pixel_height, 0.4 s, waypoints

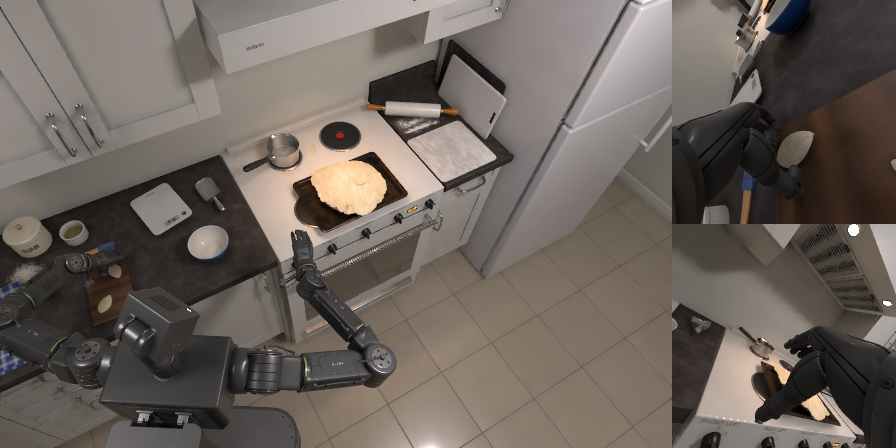R -130 1273 798, -22 78 59, -9 -62 78, 81, tips 13 -11 103, 18 89 104, 3 89 105, -11 90 102, -23 87 86. L -801 1443 812, -11 99 10, -67 0 -74, 35, tips 13 -7 93, 13 -72 94, 5 -37 62, -9 -34 55, -18 -33 50. Base. Camera 1465, 0 82 58, 100 0 0

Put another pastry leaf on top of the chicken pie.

R294247192t500500500i500500500m500500500r500500500l500501499 L113269016500501500499t500498499i500502499m500500500r500500500l501500499 B500500500
